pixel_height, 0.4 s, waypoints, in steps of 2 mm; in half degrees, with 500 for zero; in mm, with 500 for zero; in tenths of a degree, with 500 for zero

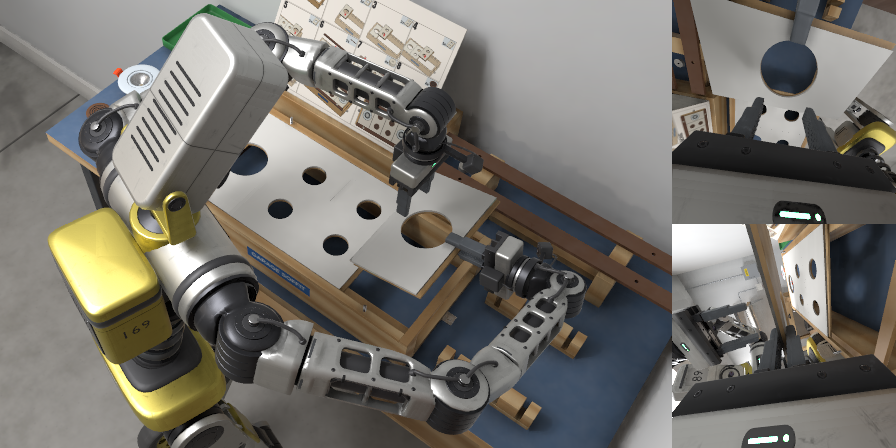R 244 1122 768, -78 20 60, 16 98 -12, 9. L 170 1064 823, 0 100 0, -61 0 -79, 55. Base. Camera 2208, 3 81 58, 100 -3 0

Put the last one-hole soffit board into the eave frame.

R437233543513500518491 L413196572 B500500500
